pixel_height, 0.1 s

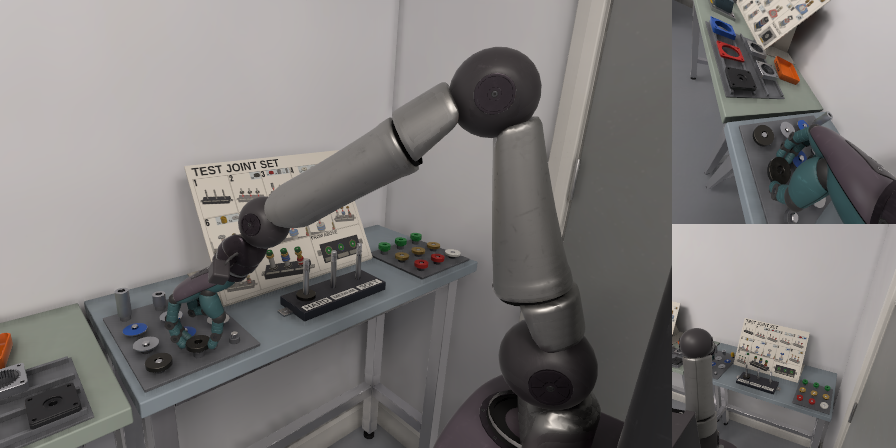R -215 408 604, 0 100 0, -98 0 18, 33, tips 15 23 124, 24 70 125, 6 71 125, -10 40 60, -21 39 55. Base. Camera 428, 1 32 95, 100 -3 0

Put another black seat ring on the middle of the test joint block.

R197318057500501500486t501511498i499494499m500494499r500500498l500500498
